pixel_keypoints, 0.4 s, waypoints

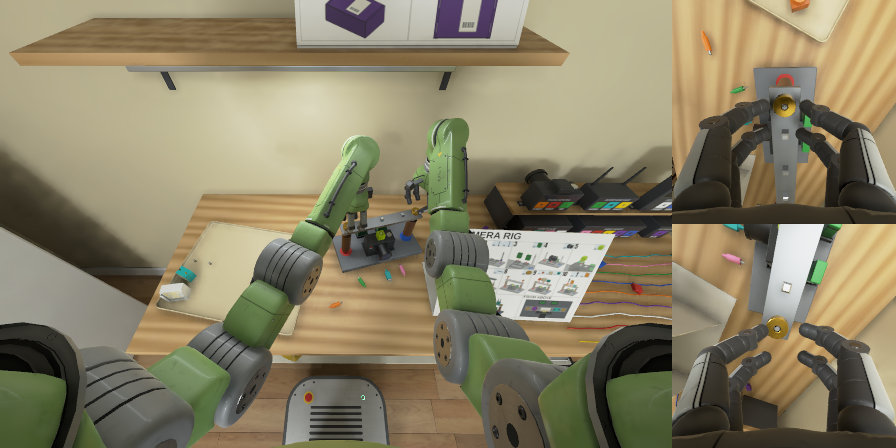R 278 -67 787, 0 60 80, -52 -68 52, 33, tips 19 -24 146, 18 25 146, -18 24 146, -18 -24 146. L 50 -5 742, -2 63 78, -23 -76 61, 32, tips 19 24 146, 18 -24 146, -18 -23 146, -18 23 146. Base. Head 0 52. Camera 1613, 0 -61 -79

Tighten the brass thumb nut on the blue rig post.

R589425506587467520568464491t500500500i500500500m500500500r500499500 L513450511503487500520497519t499500500i500500500m500499500r500501500 B500500500
